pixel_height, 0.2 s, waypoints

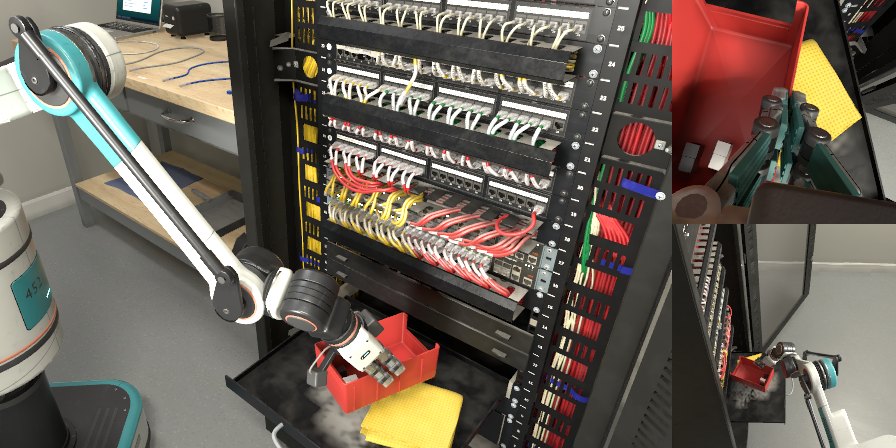R 89 689 675, 51 82 27, 47 0 -88, 2. Camera 810, 0 51 86, 100 0 0

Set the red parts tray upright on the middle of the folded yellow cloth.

R395377121500516500498
